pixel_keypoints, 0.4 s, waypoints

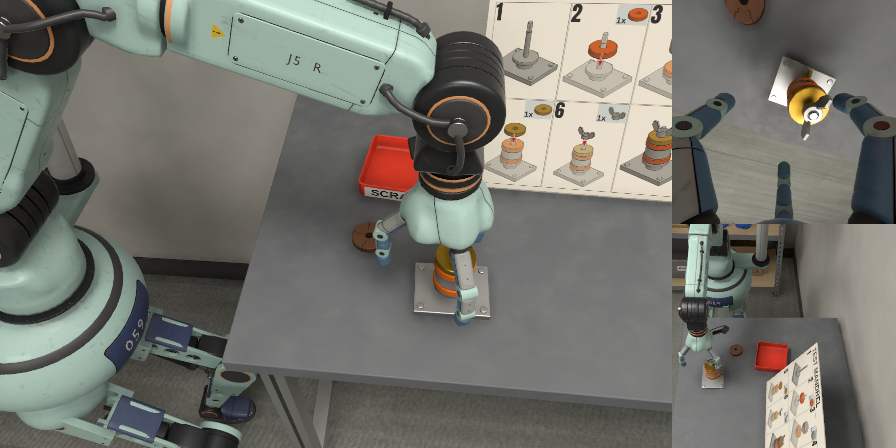R 124 51 621, 9 63 77, 95 16 -25, 120, tips 0 -68 147, 59 34 146, -59 34 147. Base. Camera 624, -9 -63 -77

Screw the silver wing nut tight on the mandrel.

R609503458539582465665619462t500501500i500500500m500500500 B499500500
